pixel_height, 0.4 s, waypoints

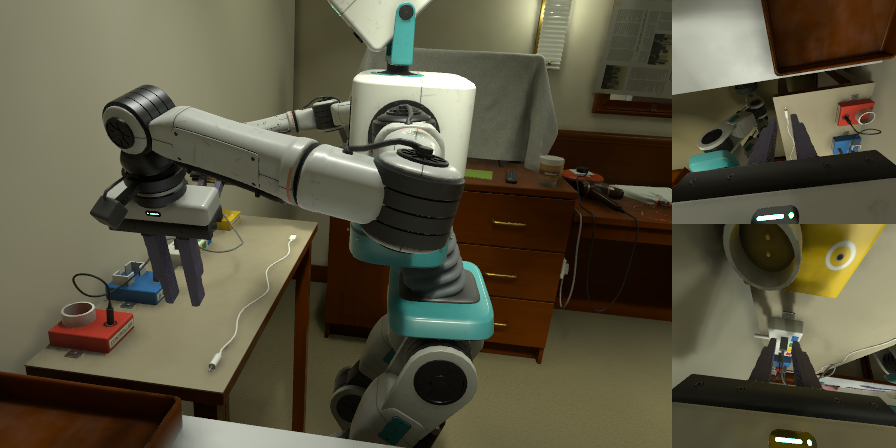R -333 460 1299, -12 68 -72, 99 1 -16, 29. L -192 340 647, 5 95 30, -99 0 15, 26. Base. Camera 527, 2 34 94, 100 -5 0

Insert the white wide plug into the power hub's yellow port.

R211195115514500498500 L183292187 B500500500
